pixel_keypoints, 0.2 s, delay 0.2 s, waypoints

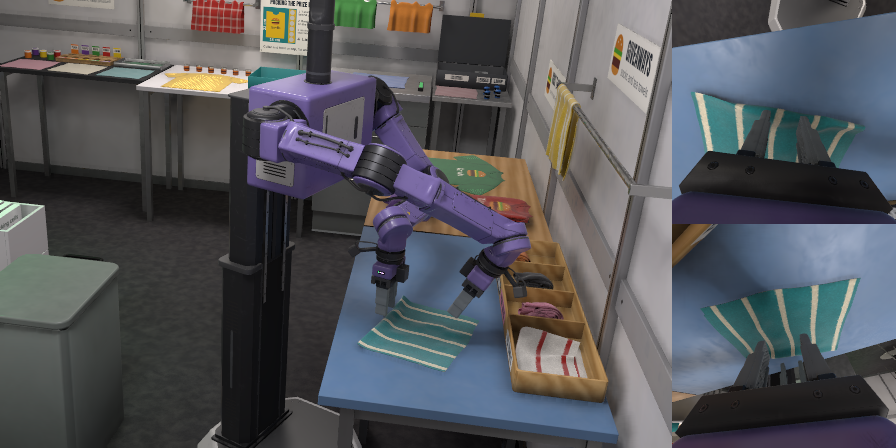R 281 188 1757, -45 74 50, -43 31 -84, 44. L 119 197 1848, -6 93 37, 43 -31 85, 38. Base. Camera 1709, 6 -93 -37

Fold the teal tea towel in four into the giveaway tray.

R649566501625612500616629500 L550560500550620500541634500 B500500500
